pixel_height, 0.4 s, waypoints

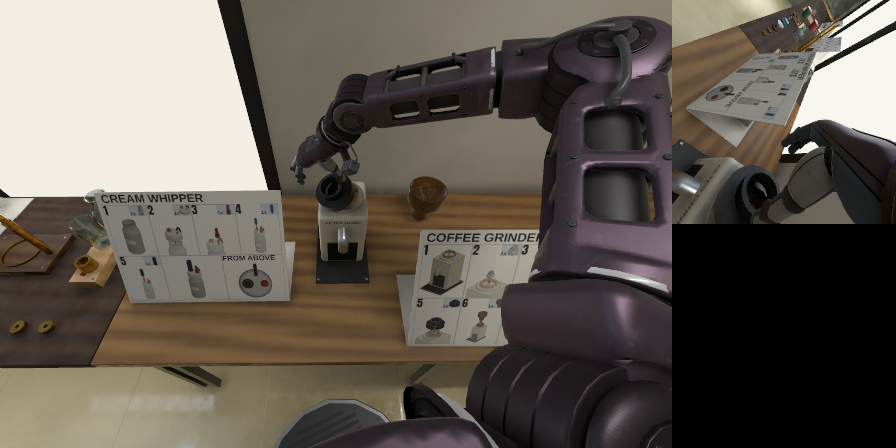R -31 389 435, 20 94 26, -97 16 18, 76, tips 13 -5 105, 20 83 105, 6 83 105, -8 34 55, -18 33 50. Base. Head -22 51. Camera 703, 0 78 63, 100 0 0

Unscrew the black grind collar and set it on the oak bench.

R321176312521543494499t500500500i500500500m500500500r500500500l500500500 B500500500
